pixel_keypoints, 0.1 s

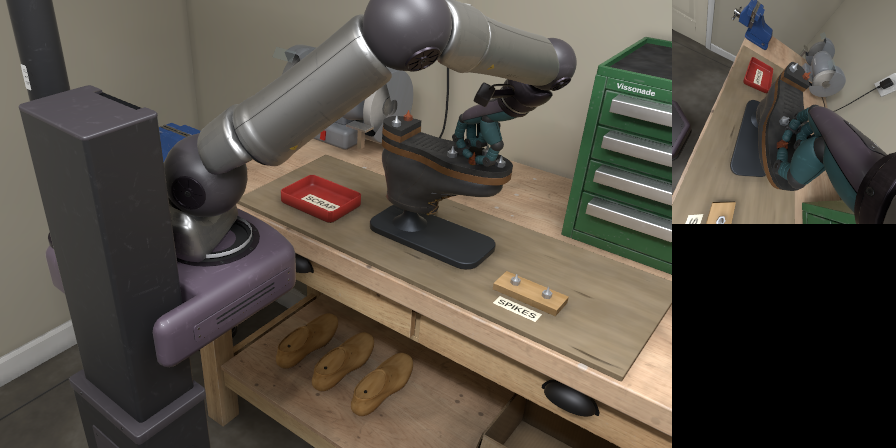R 246 -109 1181, -1 86 51, -53 -44 72, 3, tips 18 33 106, 19 59 108, 7 43 65, -10 41 58, -21 40 53. Base. Camera 727, 1 -86 -51

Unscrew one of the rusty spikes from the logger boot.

R644311500641409505631406496t500507496i501492495m500501498r500501499l500501499 B500500500
